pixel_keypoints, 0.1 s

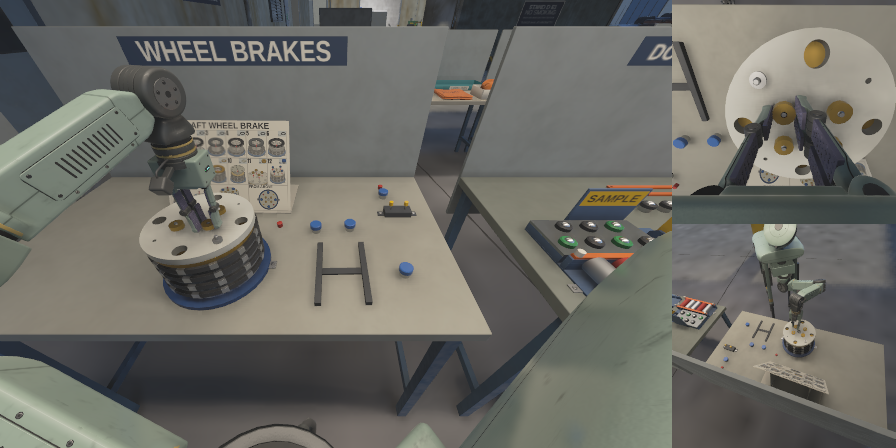R -279 -9 518, 0 77 64, -100 0 0, 27. Base. Head -34 40. Camera 510, 0 -77 -64

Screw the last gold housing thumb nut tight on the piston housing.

R350416503386488516357496489 B500500500 E500500
